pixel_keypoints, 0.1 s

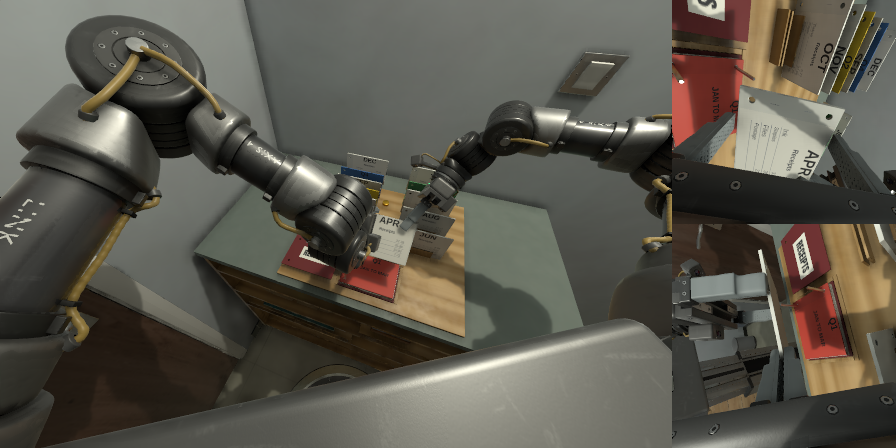R 167 2 537, -63 75 21, 24 -7 97, 3. L 79 24 550, 37 -4 93, 24 -96 -14, 110. Base. Camera 609, 0 -63 -78

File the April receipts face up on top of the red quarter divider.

R604441498568500505568499492 L517521501 B500500500
